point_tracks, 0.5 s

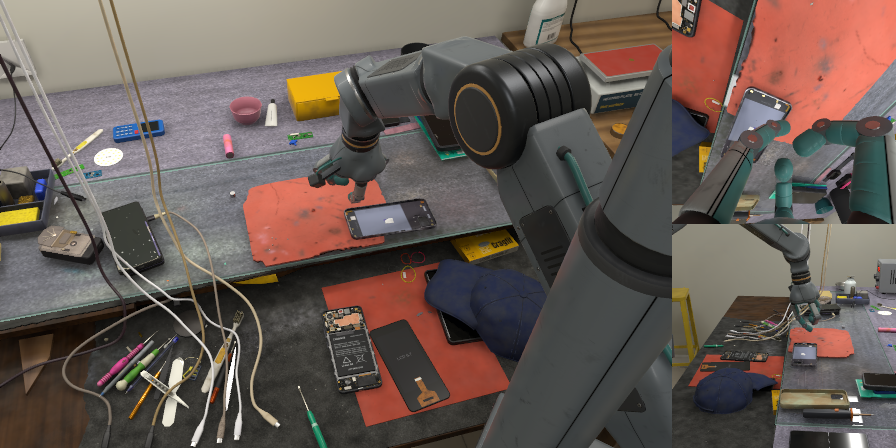R 30 -53 1033, -5 54 84, -20 -83 52, 9, tips 0 0 147, 16 10 108, -17 9 108. Camera 1577, 0 -69 -72
0: (357.4, 150.1, 0.933)
1: (353.6, 200.0, 1.026)
2: (350.1, 186.9, 1.041)
3: (0.000, 0.000, 0.147)
4: (0.016, 0.010, 0.108)
5: (-0.017, 0.009, 0.108)

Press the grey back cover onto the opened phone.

0: (357.9, 142.0, 0.948)
1: (353.2, 189.9, 1.043)
2: (349.1, 176.7, 1.058)
3: (0.000, -0.001, 0.147)
